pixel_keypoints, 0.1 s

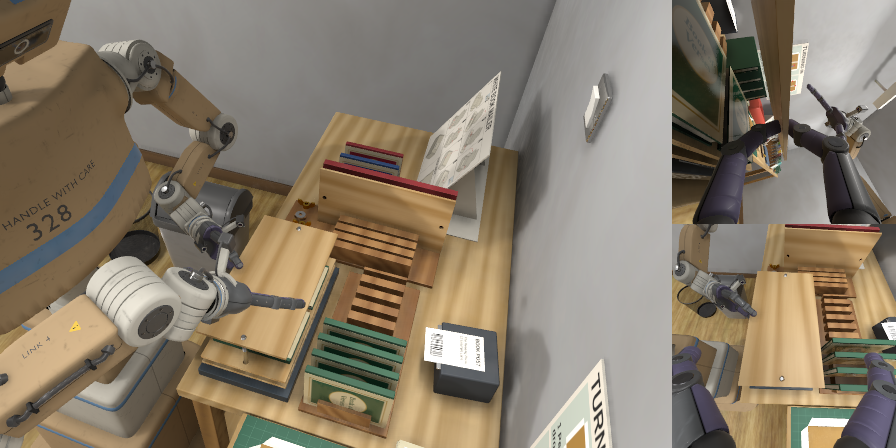R -149 104 830, 16 4 99, 96 25 -16, 126, tips 0 -97 131, 0 96 132. L -195 85 1013, 60 44 -67, -14 -77 -63, 0, tips 0 7 145, 0 -9 146. Base. Camera 914, 6 -72 -69

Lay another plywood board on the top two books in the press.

R381603500t500500500i500500500 L376521500401557502404568502t500472482i500540471
